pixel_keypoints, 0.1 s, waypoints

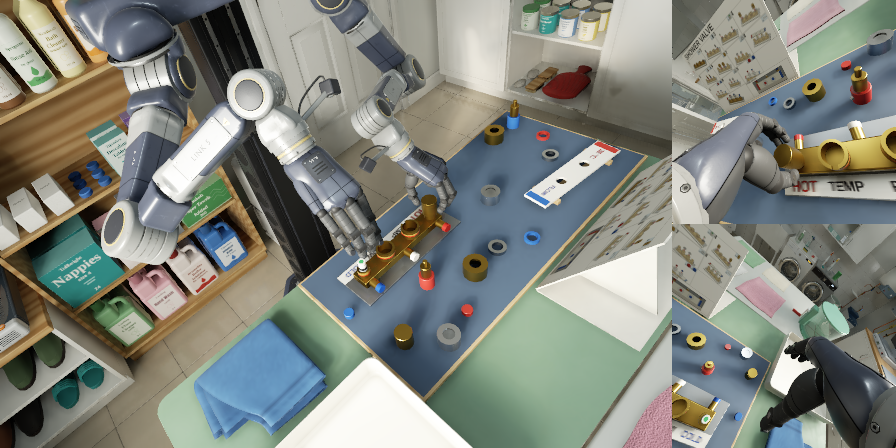R 21 -1 666, 22 66 72, 64 46 -62, 96, tips 15 -12 123, 21 106 124, 4 106 125, -13 107 122, -28 104 102. L 211 -48 956, 22 66 71, -87 -21 46, 42, tips 15 -18 125, 23 -76 125, 6 -75 125, -10 -41 66, -22 -39 60. Base. Camera 780, -22 -66 -71

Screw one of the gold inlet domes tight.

R496410501490473501538522501 L588408500577463502607472499t500500500i500500500r500500499l500500500 B500500500
